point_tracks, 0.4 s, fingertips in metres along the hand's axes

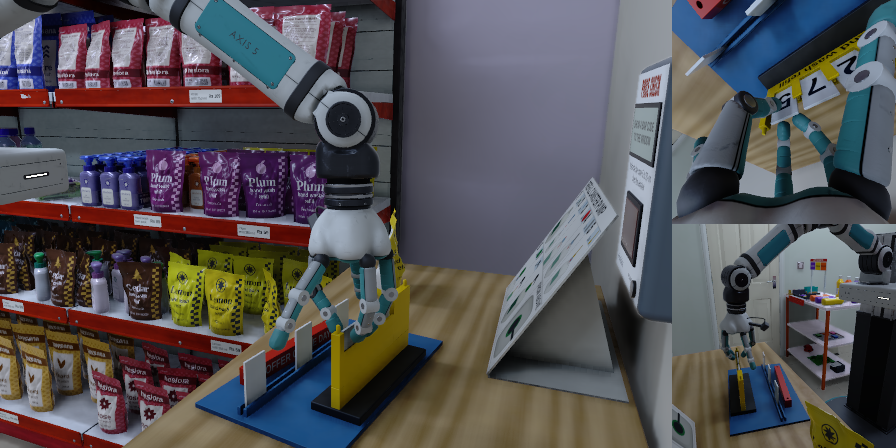R 18 127 647, 2 99 13, 88 5 -47, 22, tips 0 -19 147, 109 -35 133, 11 16 147, -11 15 147, -107 -35 134. Base. Camera 380, 0 -98 -22
0: (348.0, 229.6, 0.631)
1: (334.5, 322.0, 0.657)
2: (364.4, 326.8, 0.637)
3 thumb: (0.000, -0.019, 0.147)
4 index: (0.109, -0.035, 0.133)
5 middle: (0.011, 0.016, 0.147)
6 ring: (-0.011, 0.015, 0.147)
7 little: (-0.107, -0.035, 0.134)
base: (0.000, 0.000, 0.000)

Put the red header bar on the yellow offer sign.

0: (342.5, 191.7, 0.632)
1: (323.1, 285.7, 0.658)
2: (366.9, 287.6, 0.644)
3 thumb: (0.000, -0.026, 0.147)
4 index: (0.113, -0.036, 0.129)
5 middle: (0.016, 0.022, 0.146)
6 ring: (-0.015, 0.021, 0.147)
7 little: (-0.112, -0.036, 0.130)
